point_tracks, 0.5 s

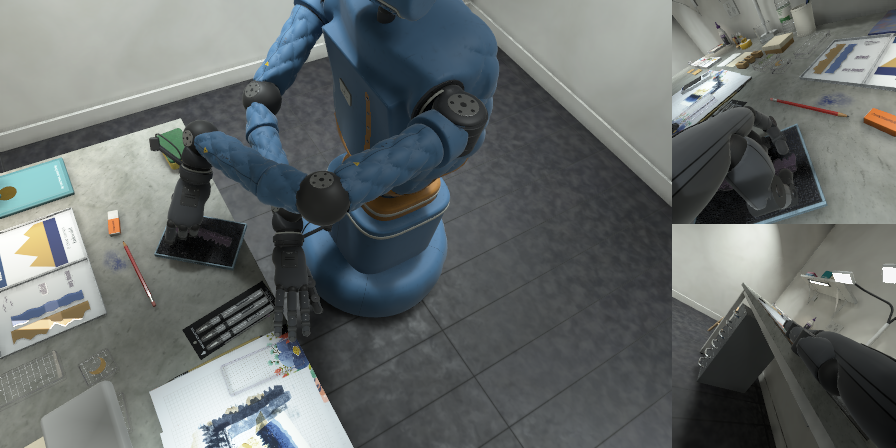R -83 183 1016, -4 88 46, 9 47 -88, 27, tips 58 103 74, 33 140 100, 6 153 101, -22 144 97. L -341 13 1038, -31 49 81, 2 -85 52, 10, tips 17 -27 108, 25 -62 110, 6 -45 65, -13 -42 58. Camera 1672, 8 -54 -84
0: (296.3, 261.1, 0.960)
1: (295.6, 302.2, 1.036)
2: (296.1, 316.0, 0.995)
3: (0.058, 0.103, 0.074)
4: (0.033, 0.140, 0.100)
5: (0.006, 0.153, 0.101)
6: (-0.022, 0.144, 0.097)
10: (180.3, 199.7, 0.940)
11: (179.2, 223.2, 1.046)
12: (176.6, 235.1, 1.030)
13: (0.017, -0.027, 0.108)
14: (0.025, -0.062, 0.110)
15: (0.006, -0.045, 0.065)
16: (-0.013, -0.042, 0.058)

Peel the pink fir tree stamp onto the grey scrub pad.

0: (296.1, 262.7, 0.962)
1: (295.6, 304.6, 1.034)
2: (295.9, 314.3, 1.007)
4: (0.034, 0.142, 0.097)
5: (0.006, 0.143, 0.111)
6: (-0.022, 0.143, 0.097)
10: (181.0, 201.1, 0.945)
11: (179.4, 226.3, 1.047)
12: (177.6, 234.2, 1.037)
13: (0.018, -0.030, 0.107)
14: (0.025, -0.057, 0.108)
16: (-0.014, -0.042, 0.058)
